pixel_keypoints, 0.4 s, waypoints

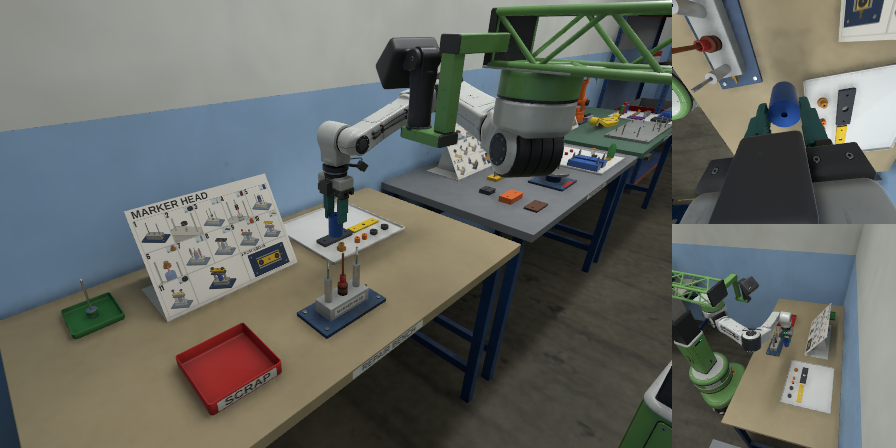R 0 -22 1108, 1 89 45, -68 -32 66, 42. Base. Camera 1484, 0 -89 -45

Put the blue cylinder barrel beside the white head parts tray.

R495450625500507625490499615 B500500500
